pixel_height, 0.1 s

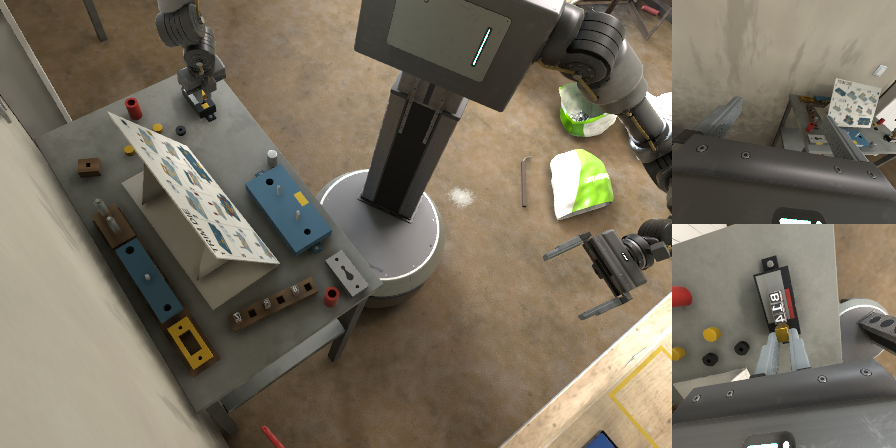R -245 1158 930, -9 99 12, 81 0 59, 15. L 507 879 327, -90 18 -40, -42 -5 91, 110. Base. Camera 1231, 8 90 44, 100 -9 0

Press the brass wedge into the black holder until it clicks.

R202096066500500500485 L567283351 B500500500
